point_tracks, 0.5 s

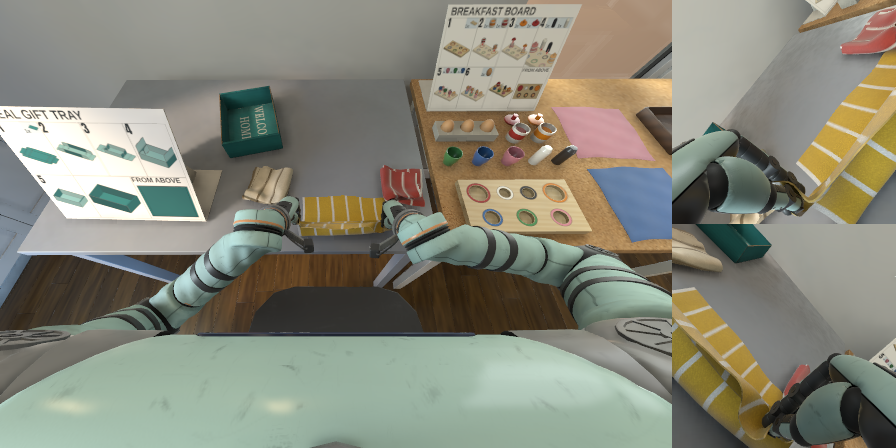R 123 1 558, -1 37 93, -9 -92 37, 0, tips 10 39 104, 18 38 104, 3 42 106. L -102 -8 562, 0 37 93, -10 92 -37, 0, tips 12 -38 105, 19 -45 106, 4 -40 105. Base. Head 0 60. Camera 1404, 0 -43 -90
0: (397.1, 200.8, 0.446)
1: (385.1, 227.0, 0.554)
2: (383.7, 219.6, 0.561)
3: (0.010, 0.039, 0.104)
4: (0.018, 0.038, 0.104)
5: (0.003, 0.042, 0.106)
10: (284.1, 196.4, 0.450)
11: (293.6, 223.3, 0.558)
12: (295.0, 216.0, 0.565)
13: (0.012, -0.038, 0.105)
14: (0.019, -0.045, 0.106)
15: (0.004, -0.040, 0.105)
base: (0.000, 0.000, 0.000)
head: (0.000, 1.052)

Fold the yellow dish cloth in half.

0: (401.6, 234.2, 0.438)
1: (384.8, 244.8, 0.553)
2: (382.7, 237.0, 0.557)
3: (0.017, 0.070, 0.085)
4: (0.015, 0.019, 0.092)
5: (0.005, 0.029, 0.098)
10: (278.1, 229.9, 0.442)
11: (292.2, 241.1, 0.558)
12: (294.4, 233.3, 0.561)
13: (0.018, -0.073, 0.085)
14: (0.014, -0.018, 0.091)
15: (0.004, -0.029, 0.098)
